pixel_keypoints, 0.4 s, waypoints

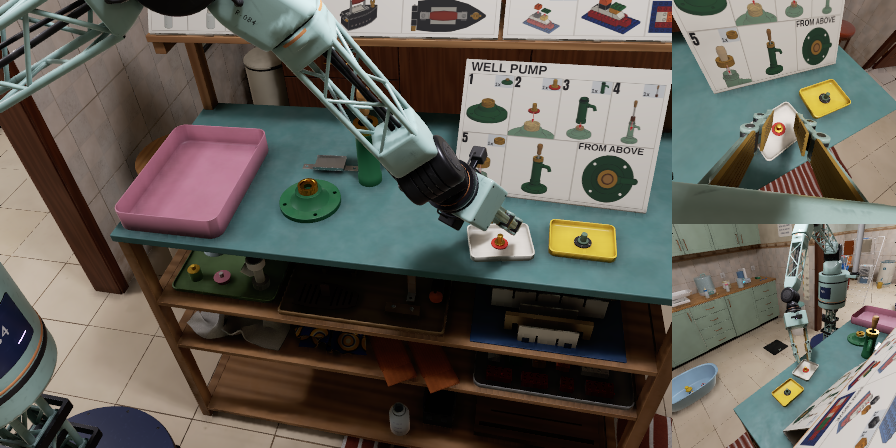R 333 -9 1209, 56 22 80, 68 44 -59, 42. Base. Camera 935, -11 -73 -67

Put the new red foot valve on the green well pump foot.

R641470500649482501675502502 B500500500
